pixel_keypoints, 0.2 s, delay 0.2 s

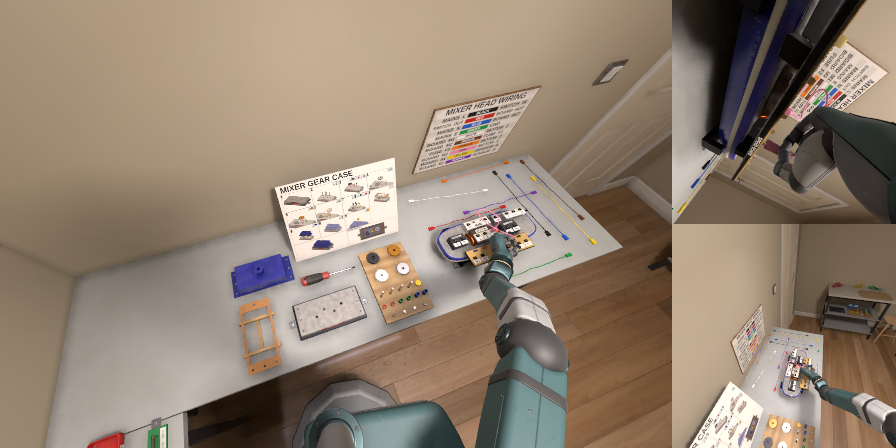R 614 56 915, 92 -18 34, -32 -85 42, 0, tips 17 43 107, 19 52 109, 7 45 63. Base. Head 82 58. Camera 931, 0 -53 -85

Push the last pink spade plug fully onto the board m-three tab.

R649539515676532515673525515t506525479i507475477m500500500
